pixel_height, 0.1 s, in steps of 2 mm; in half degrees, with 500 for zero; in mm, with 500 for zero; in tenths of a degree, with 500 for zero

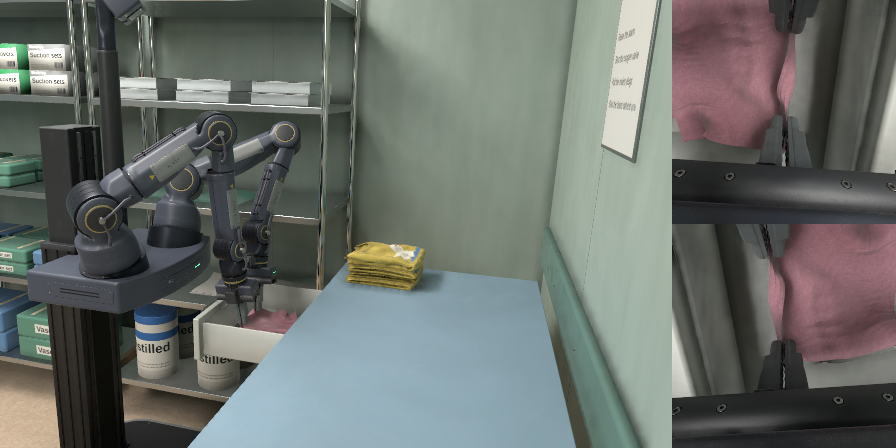R -241 645 1465, 13 98 15, 95 -8 -29, 2. L -216 645 1563, 3 98 -18, -96 8 28, 3. Base. Camera 1409, 1 24 97, 100 -3 0

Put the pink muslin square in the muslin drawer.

R240319381501500504502 L254306381501500502501 B500500500
